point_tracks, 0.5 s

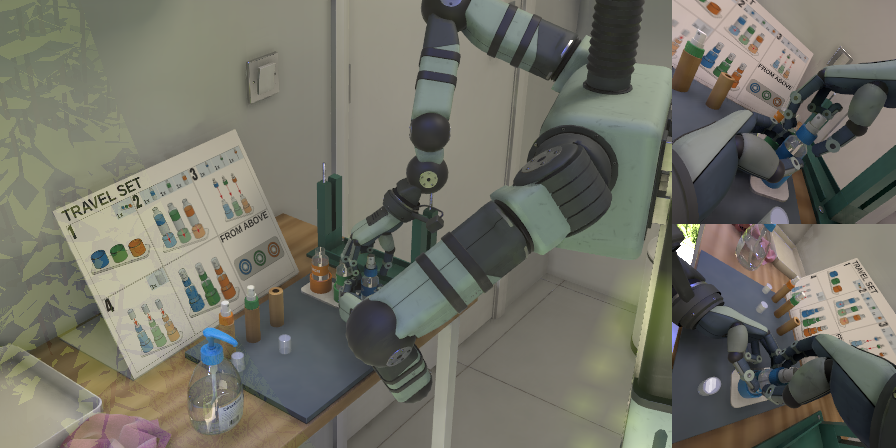R 60 82 1635, 1 88 48, -99 7 -11, 32, tips 13 17 104, 20 61 106, 5 62 105, -8 35 53. L 59 110 1649, 34 -40 85, 94 15 -30, 24, tips 12 -22 104, 19 -58 105, 6 -59 105, -8 -36 47. Base. Camera 953, 0 -88 -48
0: (370.0, 208.8, 1.577)
1: (384.1, 268.7, 1.637)
2: (354.5, 270.9, 1.632)
3: (0.013, 0.017, 0.104)
4: (0.020, 0.061, 0.106)
5: (0.005, 0.062, 0.105)
6: (-0.008, 0.035, 0.053)
10: (346.0, 318.3, 1.547)
11: (380.5, 287.5, 1.642)
12: (356.6, 283.2, 1.656)
13: (0.012, -0.022, 0.104)
14: (0.019, -0.058, 0.105)
15: (0.006, -0.059, 0.105)
16: (-0.008, -0.036, 0.047)
base: (0.000, 0.000, 0.000)

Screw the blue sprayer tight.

0: (369.5, 208.1, 1.577)
1: (375.5, 262.6, 1.653)
2: (361.6, 276.1, 1.614)
3: (0.012, 0.016, 0.104)
4: (0.020, 0.062, 0.106)
6: (-0.008, 0.034, 0.055)
10: (346.0, 318.3, 1.547)
11: (376.5, 286.8, 1.645)
12: (360.4, 283.9, 1.654)
13: (0.016, -0.059, 0.085)
14: (0.018, -0.039, 0.098)
15: (0.004, -0.039, 0.096)
